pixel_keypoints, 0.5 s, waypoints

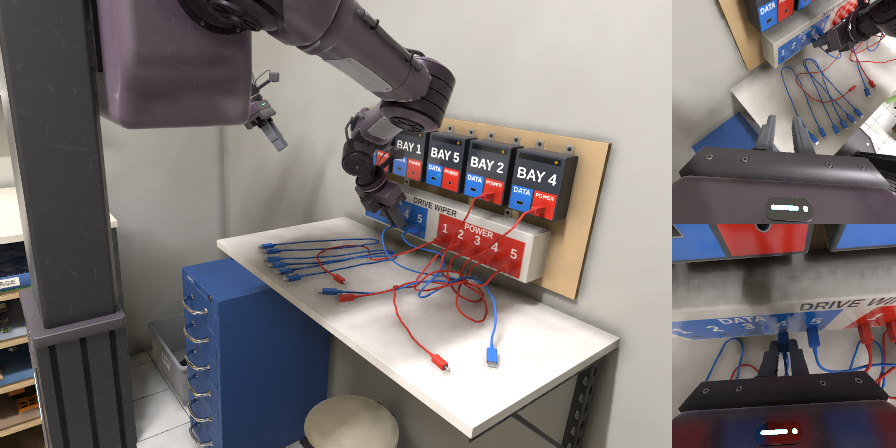R 144 -6 1176, 47 67 58, 60 25 -76, 15. L -141 -204 1265, 57 80 17, -15 31 -94, 23. Base. Camera 453, 5 -95 -31

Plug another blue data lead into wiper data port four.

R543442507561492502566496512 L418322501442383501447379501
